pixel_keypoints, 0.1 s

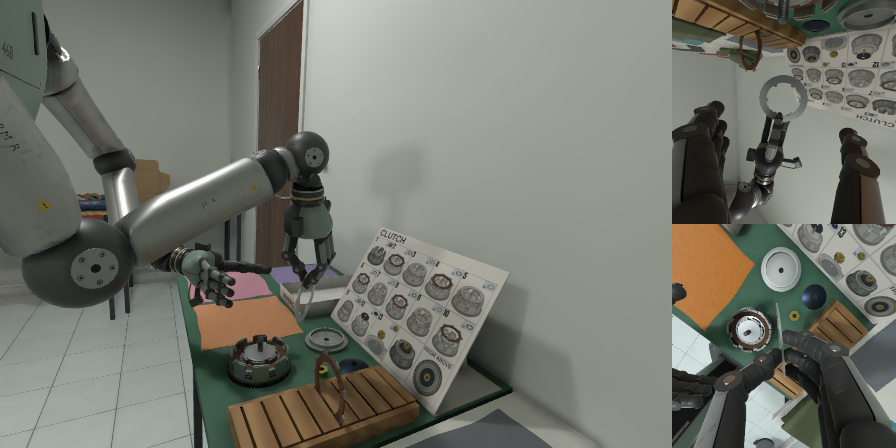R -54 99 668, -2 94 34, 96 12 -27, 0, tips 0 -10 144, 23 6 146, 0 6 146, -23 5 146. L -188 118 722, 94 22 -25, 29 -16 94, 126, tips 0 76 145, 23 -74 146, 0 -74 147, -23 -74 147. Base. Camera 458, 7 -98 -19

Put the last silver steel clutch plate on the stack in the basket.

R471487498467572499476574499t500508497i500494498m500497499r500494498 L375563488439572485405603490t500500500i500500500m500500500r500501500 B500500500
